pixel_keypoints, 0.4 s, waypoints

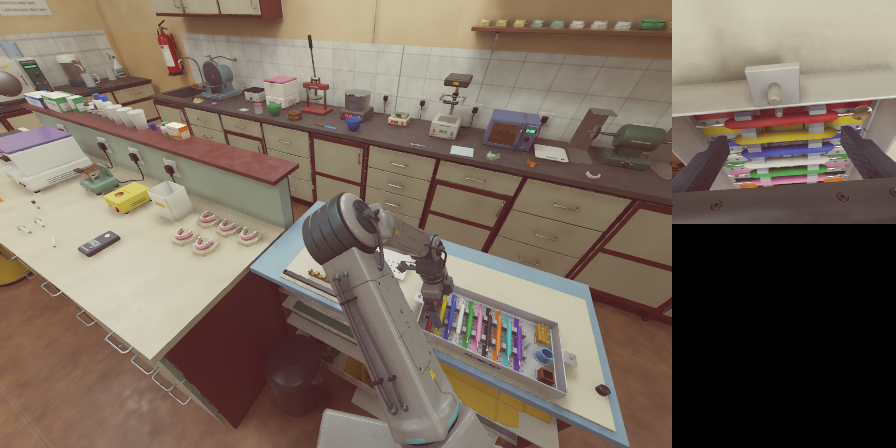R 312 245 767, 37 83 43, 47 -56 68, 110. Base. Camera 724, 0 -77 -64

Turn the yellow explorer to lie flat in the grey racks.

R597579502599651503608600502 B500500500
